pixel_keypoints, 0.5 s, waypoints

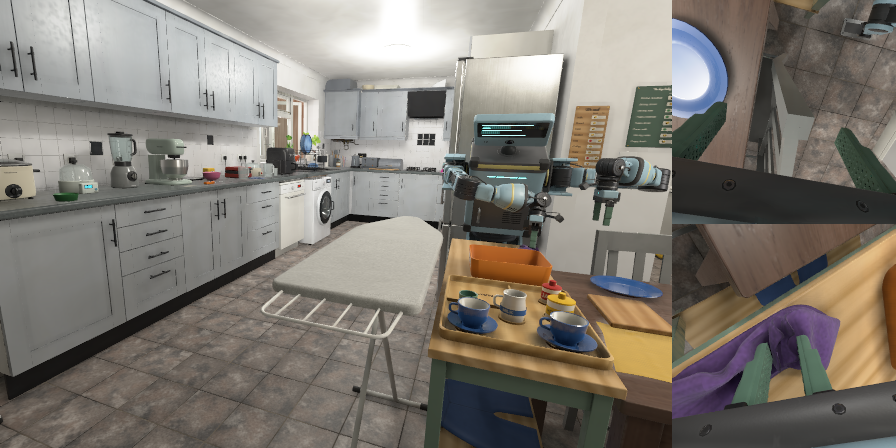R 817 95 1468, -30 92 -27, -43 -38 -82, 27. L 1054 -16 1403, -2 98 20, 35 -18 92, 110. Base. Camera 1207, 3 -98 -20

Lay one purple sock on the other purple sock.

R687465475684506509683508509 L764448504753490499764496507 B500500500
